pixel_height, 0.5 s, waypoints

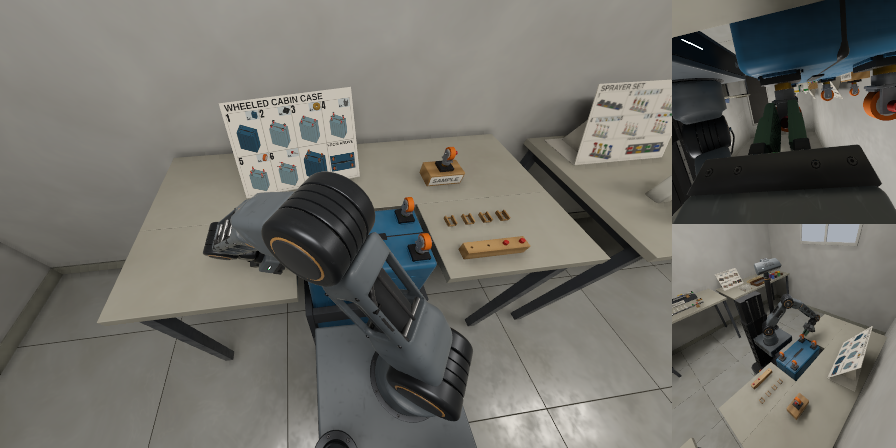R -81 525 308, 86 50 11, -13 1 99, 13. Base. Head -5 52. Camera 609, 0 79 62, 100 0 0

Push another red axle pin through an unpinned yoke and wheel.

R307254086500500500518 B500500500 E500500
